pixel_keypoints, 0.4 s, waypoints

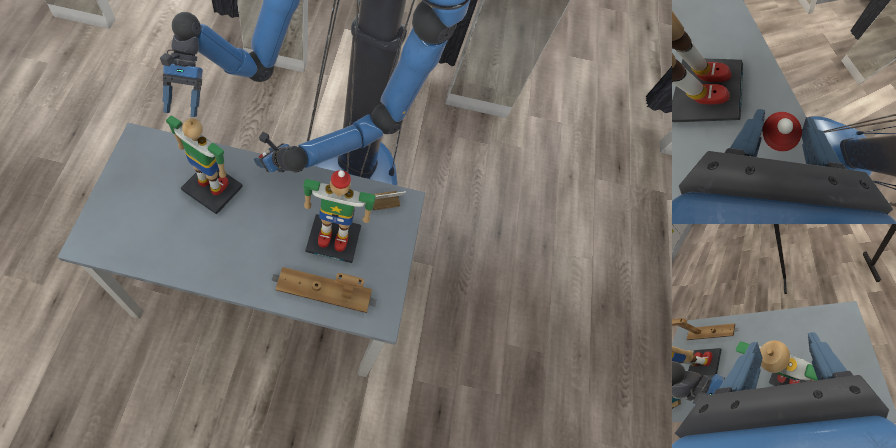R -435 -318 1500, -14 96 26, -99 -15 2, 66. L -235 -224 1787, -51 -14 85, 73 -59 34, 53. Base. Camera 1637, 5 -45 -89

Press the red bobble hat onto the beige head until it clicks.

R317270495330339496300332496 L428373439421365442405381444 B500500500
